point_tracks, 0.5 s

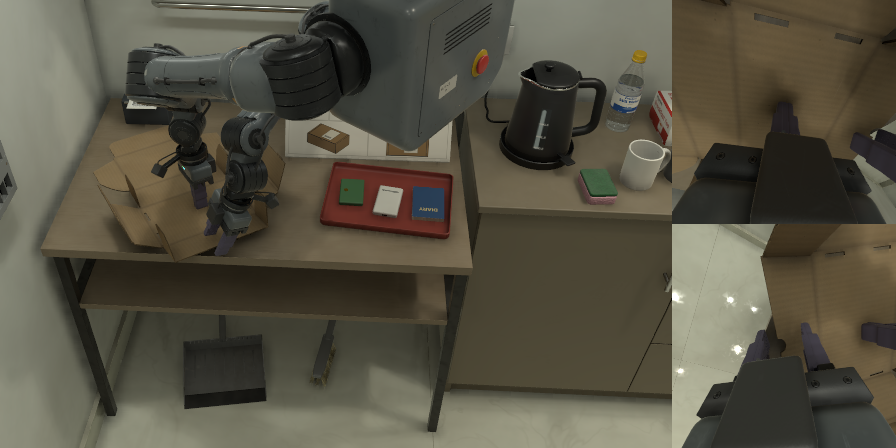R -264 36 1676, -40 65 65, -50 -75 44, 47. L -319 -52 1786, 3 78 63, 51 53 -68, 0. Base. Camera 1202, 2 -73 -68
0: (232.3, 203.0, 1.598)
1: (222.1, 250.8, 1.661)
2: (209.1, 227.8, 1.691)
10: (192.3, 158.7, 1.710)
11: (201.3, 203.3, 1.779)
12: (198.0, 199.0, 1.792)
base: (0.000, 0.000, 0.000)

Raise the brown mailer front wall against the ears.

0: (229.2, 195.3, 1.597)
1: (216.3, 241.8, 1.661)
2: (204.5, 220.1, 1.687)
10: (193.3, 161.9, 1.715)
11: (202.2, 206.4, 1.782)
12: (198.7, 201.8, 1.797)
